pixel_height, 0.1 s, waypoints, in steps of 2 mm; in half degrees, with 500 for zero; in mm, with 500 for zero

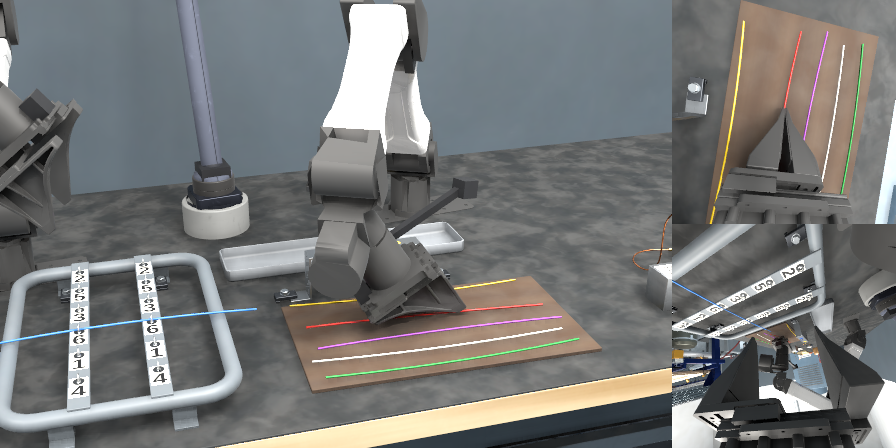R -342 384 958, 63 78 8, -4 -7 100, 75. L 138 505 936, 53 84 13, 23 1 -97, 1. Camera 1377, -1 39 92, 100 2 0

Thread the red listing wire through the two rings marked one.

R052209496500500500500 L456298439498500505499
